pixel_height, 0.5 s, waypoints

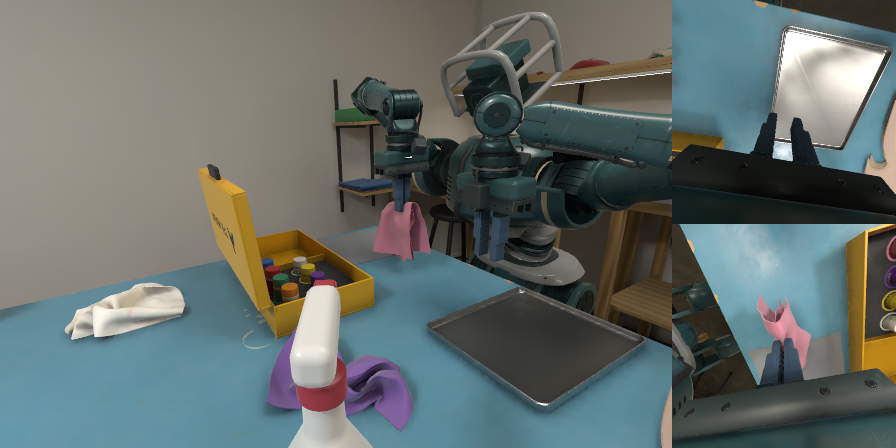R 133 190 748, -1 100 0, -90 0 -44, 3. L 234 216 526, 0 100 0, 42 0 -91, 20. Base. Camera 338, -2 29 96, 100 6 0

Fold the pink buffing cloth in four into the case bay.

R400205148500500500497 L488249122
